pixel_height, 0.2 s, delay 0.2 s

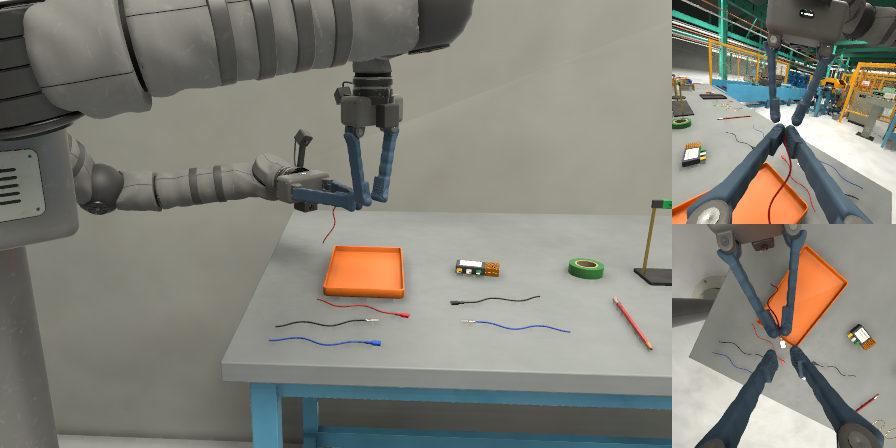R 59 229 918, 1 100 0, 77 -1 64, 20. L 30 248 954, 66 0 -75, -75 0 -66, 0. Camera 406, 0 29 96, 100 0 0

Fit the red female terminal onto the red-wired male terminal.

R384199177500563501500 L352199158500500500500
